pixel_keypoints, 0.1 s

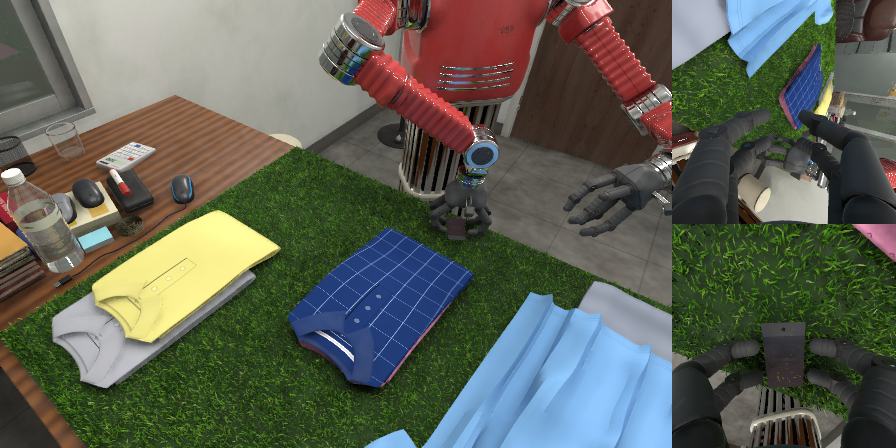R 296 13 1023, -1 74 67, -99 -11 10, 48, tips 18 -31 130, 18 33 130, -18 33 130, -18 -31 130. L 479 -11 817, -81 55 23, -54 -53 -65, 30, tips 18 23 147, 18 -23 146, -18 -23 146, -18 23 146. Camera 692, 0 -74 -67

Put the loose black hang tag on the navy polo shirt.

R628451503630510504605506503t500500501i500497501m500498501r500500502 L799439500738479497742502502i500500500m500500500r500500500
